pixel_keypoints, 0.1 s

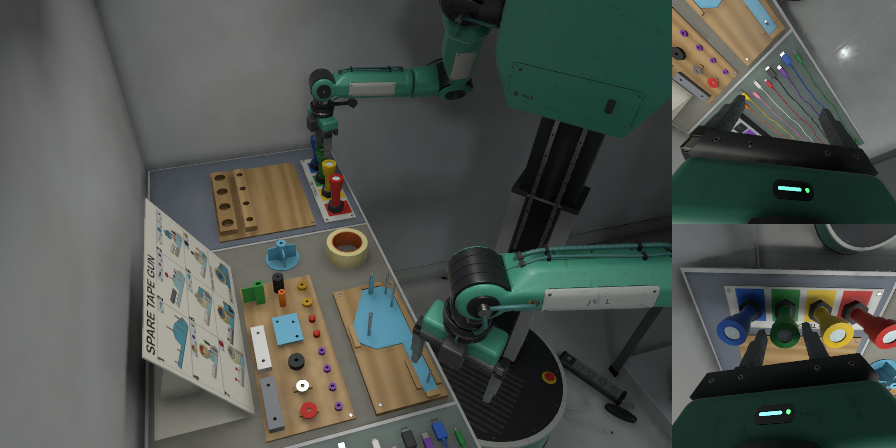R -40 -229 1496, -1 74 67, 45 60 -66, 52. L 180 232 764, 0 75 66, 82 37 -42, 110. Base. Camera 929, 1 -75 -66

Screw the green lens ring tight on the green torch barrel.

R486334500477381494495393505 L628649500654753500577690500 B500500500
